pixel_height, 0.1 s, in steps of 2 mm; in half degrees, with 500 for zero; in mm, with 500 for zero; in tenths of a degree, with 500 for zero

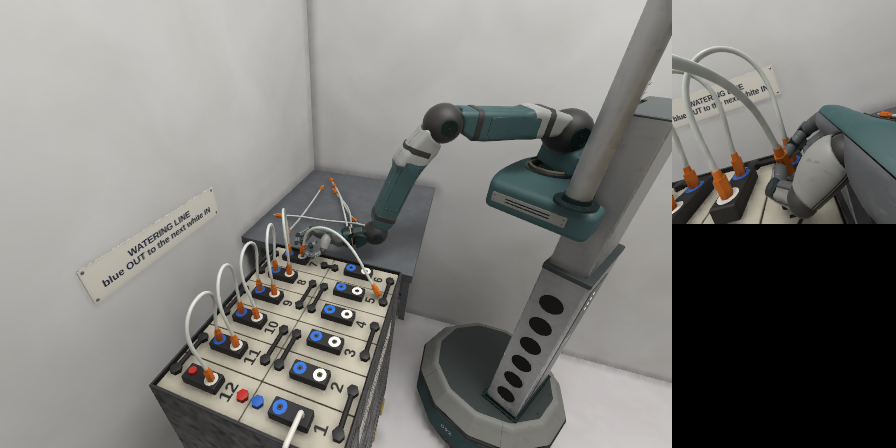R -112 578 746, -71 38 -59, -70 -28 66, 3, tips 18 34 107, 19 57 107, 6 46 62. Base. Camera 1479, 0 54 84, 100 1 0

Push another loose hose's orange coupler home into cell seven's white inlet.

R299253448500500500497t501511495i503488492m500500500 B500500500
